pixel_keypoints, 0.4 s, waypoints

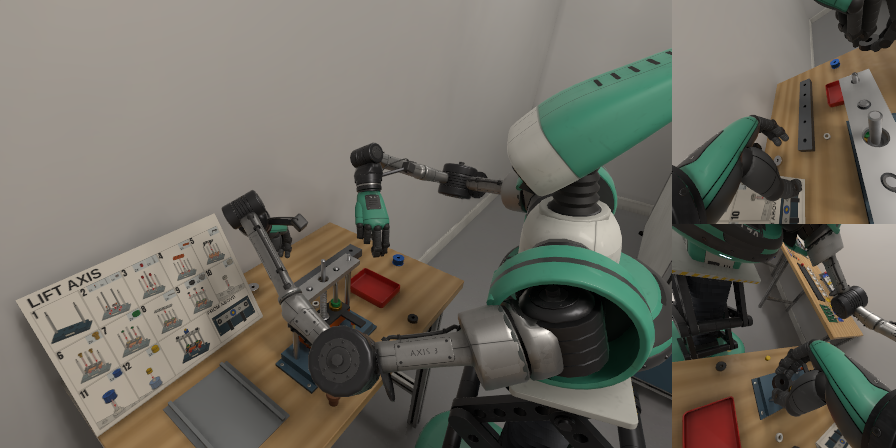R 99 57 920, 0 85 52, 11 52 -85, 19, tips 15 30 124, 24 63 125, 6 64 125, -10 43 56, -22 42 51. L -135 89 890, -1 86 52, -21 51 -84, 61, tips 15 -9 124, 24 -84 126, 7 -85 126, -10 -40 66, -21 -39 59. Base. Camera 1498, 1 -86 -51

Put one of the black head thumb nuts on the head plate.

R517447439514513437516522450t503526490i498487496m499487495r500499500l501500500 L438489500437569503448541497t500500500i500500500m500500500r500500500l500500500 B500500500
